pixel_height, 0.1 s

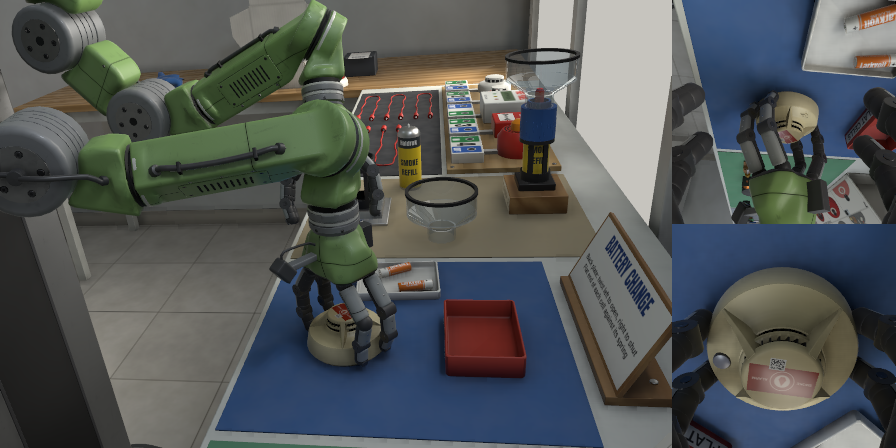R -27 445 624, 0 100 0, -65 0 76, 84, tips 20 -51 147, 18 49 146, -18 50 147, -18 -52 146. L -33 341 768, 1 91 -43, 100 -2 0, 102, tips 18 59 147, 18 -59 147, -18 -59 147, -18 59 146. Base. Camera 465, -4 43 90, 100 9 0

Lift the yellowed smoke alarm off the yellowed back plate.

R344328023500498500485t499536494i500448486m500447485r500555486 L334211123500500500501t500501500i500500500m500500500r500500500 B500500500
